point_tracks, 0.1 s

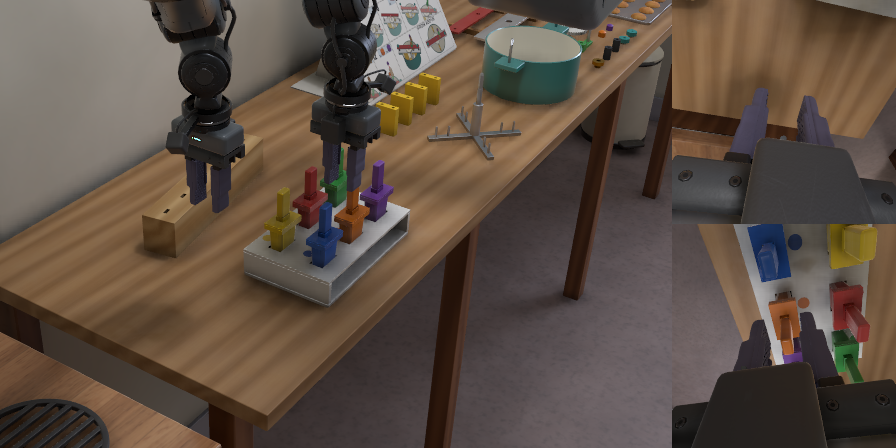R 10 -72 1617, -4 85 52, -85 -31 43, 30. L -184 -38 1529, -4 85 53, 85 31 -43, 30. Base. Camera 969, 4 -85 -53
0: (345.5, 105.6, 1.554)
1: (355.6, 181.2, 1.606)
2: (328.1, 171.9, 1.627)
10: (206.3, 123.0, 1.466)
11: (222.0, 202.0, 1.519)
12: (194.8, 191.8, 1.540)
base: (0.000, 0.000, 0.000)

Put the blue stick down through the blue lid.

0: (361.1, 92.7, 1.589)
1: (370.7, 167.1, 1.641)
2: (343.6, 158.2, 1.663)
10: (206.4, 123.0, 1.466)
11: (222.2, 202.1, 1.519)
12: (194.9, 191.9, 1.540)
